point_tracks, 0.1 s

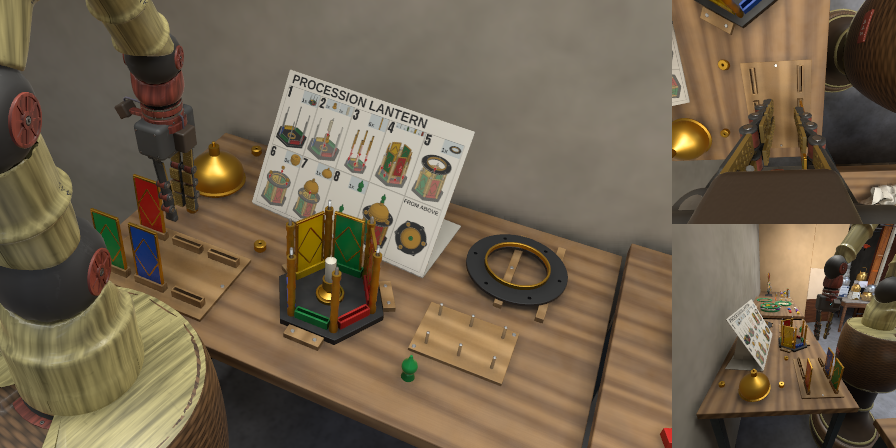R -274 -35 1153, -2 76 64, -44 57 -69, 28. Base. Camera 929, 4 -76 -65
0: (167.6, 144.6, 1.076)
1: (185.5, 195.3, 1.170)
2: (168.8, 210.5, 1.136)
base: (0.000, 0.000, 0.000)

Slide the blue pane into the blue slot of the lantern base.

0: (136.1, 149.7, 1.074)
1: (155.8, 200.0, 1.169)
2: (138.0, 215.2, 1.135)
